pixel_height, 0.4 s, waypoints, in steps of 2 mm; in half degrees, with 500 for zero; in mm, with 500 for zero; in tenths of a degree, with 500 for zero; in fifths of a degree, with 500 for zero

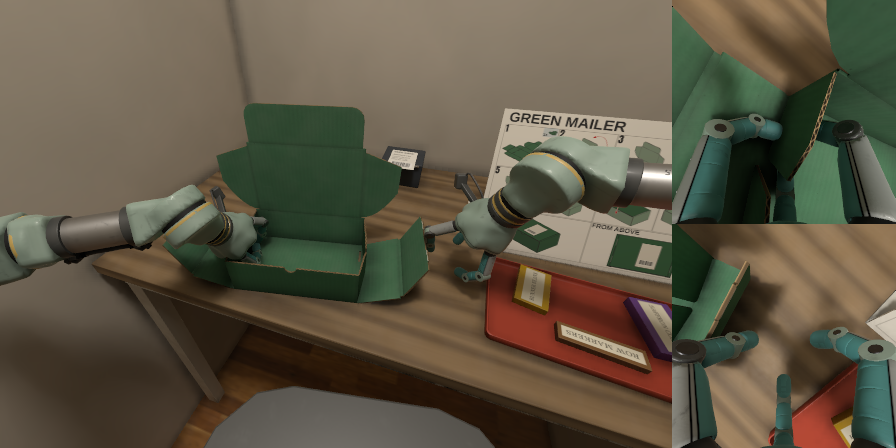R 221 392 399, -23 91 34, 96 27 -9, 62, tips 0 -39 141, 34 20 141, -34 19 141. L -180 436 471, 17 78 60, 61 -56 56, 0, tips 0 8 132, 10 -5 132, -5 -1 132. Base. Head 8 38. Camera 1250, 0 62 78, 100 0 0

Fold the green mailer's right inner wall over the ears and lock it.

R420246434501499509500t500500500i499500500m500500500 L256246403501500500511t500484486i477514478m522508479 B500500500 E501500
